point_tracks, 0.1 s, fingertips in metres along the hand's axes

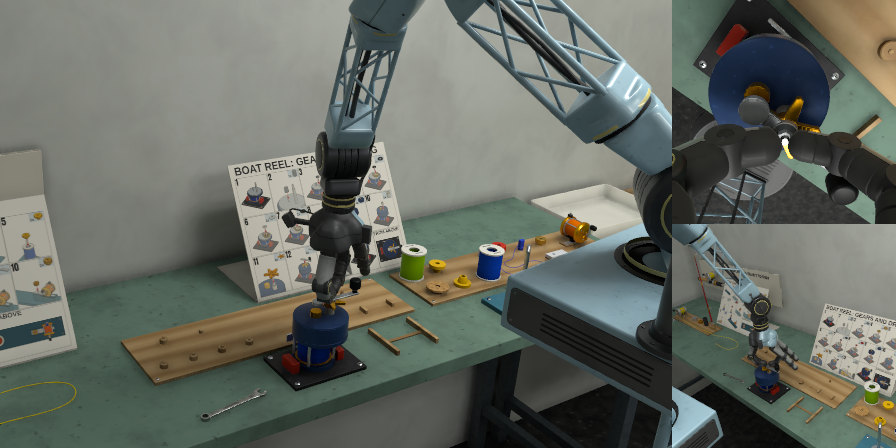R -9 132 1672, -7 92 40, 31 -36 88, 4, tips 0 -14 158, 30 117 163, 0 13 160, -30 118 163. Base. Camera 926, 7 -91 -40
0: (334.9, 235.2, 1.624)
1: (328.2, 296.4, 1.661)
2: (332.3, 291.0, 1.682)
3 thumb: (0.000, -0.014, 0.158)
4 index: (0.030, 0.117, 0.163)
5 middle: (0.000, 0.013, 0.160)
6 ring: (-0.030, 0.118, 0.163)
base: (0.000, 0.000, 0.000)

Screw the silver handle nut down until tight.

0: (334.7, 235.2, 1.625)
1: (331.1, 297.1, 1.660)
2: (329.4, 290.3, 1.684)
3 thumb: (0.000, -0.016, 0.158)
4 index: (0.030, 0.118, 0.163)
5 middle: (0.000, 0.015, 0.160)
6 ring: (-0.030, 0.118, 0.162)
